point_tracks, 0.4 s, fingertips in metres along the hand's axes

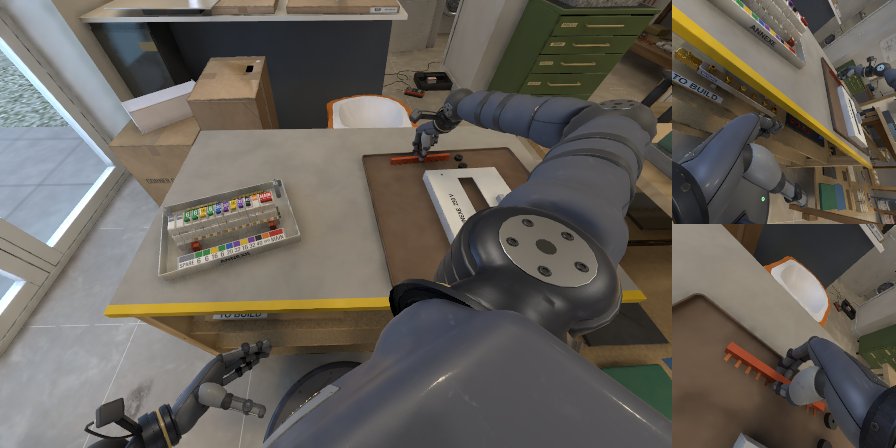R 278 -225 820, 2 71 70, -15 -69 70, 7, tips 15 36 124, 24 59 126, 6 58 125, -10 40 59, -21 40 53. L -133 271 447, 98 3 20, 16 46 -87, 96, tips 15 12 123, 21 -106 124, 4 -106 125, -13 -107 122, -28 -104 102. Base. Head -43 53. Camera 543, 0 -61 -80
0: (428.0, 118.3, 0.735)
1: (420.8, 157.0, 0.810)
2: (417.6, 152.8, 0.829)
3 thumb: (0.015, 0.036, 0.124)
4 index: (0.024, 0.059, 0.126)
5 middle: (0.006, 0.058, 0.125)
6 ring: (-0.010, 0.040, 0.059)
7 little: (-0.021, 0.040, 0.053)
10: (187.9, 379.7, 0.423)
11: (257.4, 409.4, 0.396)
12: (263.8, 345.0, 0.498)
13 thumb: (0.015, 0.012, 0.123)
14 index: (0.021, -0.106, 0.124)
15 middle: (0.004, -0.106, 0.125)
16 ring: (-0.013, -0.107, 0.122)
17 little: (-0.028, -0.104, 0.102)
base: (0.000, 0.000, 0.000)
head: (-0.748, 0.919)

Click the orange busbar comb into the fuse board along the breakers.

0: (427.6, 116.7, 0.730)
1: (420.1, 155.3, 0.807)
2: (417.7, 152.3, 0.821)
3 thumb: (0.016, 0.050, 0.120)
4 index: (0.022, 0.052, 0.123)
5 middle: (0.006, 0.051, 0.122)
6 ring: (-0.011, 0.041, 0.057)
7 little: (-0.021, 0.041, 0.052)
head: (-0.747, 0.919)
